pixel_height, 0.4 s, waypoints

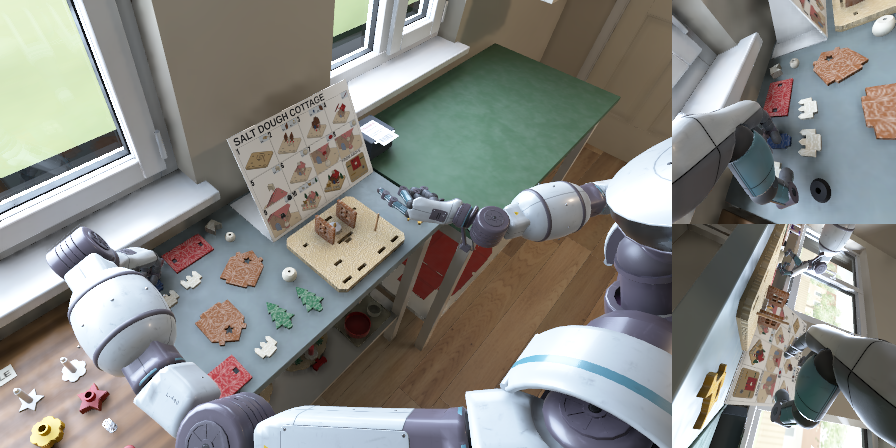R 240 823 857, -39 15 91, -91 -21 -36, 42, tips 24 28 136, 30 124 155, 9 56 78. L -398 912 548, -3 98 -19, -19 -19 -96, 30, tips 24 -23 135, 24 -92 135, 9 -55 93. Base. Camera 926, 5 75 66, 100 -6 0

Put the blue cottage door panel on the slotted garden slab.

R403188102500499500499t500501500i499499500m500499501 L149297009500500500501t500500500i499498502m500500500 B501500500
